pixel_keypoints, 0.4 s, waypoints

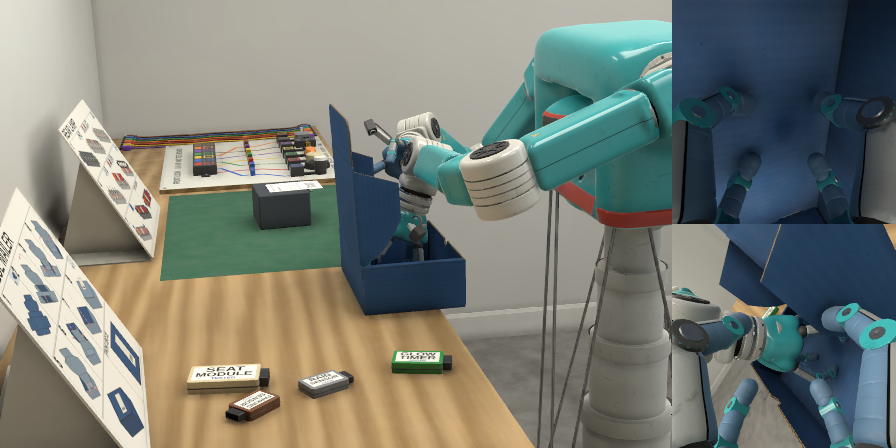R 102 -75 1840, -28 47 -84, 16 88 44, 66, tips 0 -39 123, 44 0 124, 0 40 123, -40 0 123. L 86 93 1763, -30 93 20, -57 -1 -82, 59, tips 0 37 123, 36 0 123, 0 -36 123, -37 0 123. Base. Camera 1372, -4 -97 -26

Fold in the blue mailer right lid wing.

R572379532560385532565452532t500499500i496500500m500500500r500500499 L573488501536588498563585503t500500500i507500502m500490502r500500500 B500500500
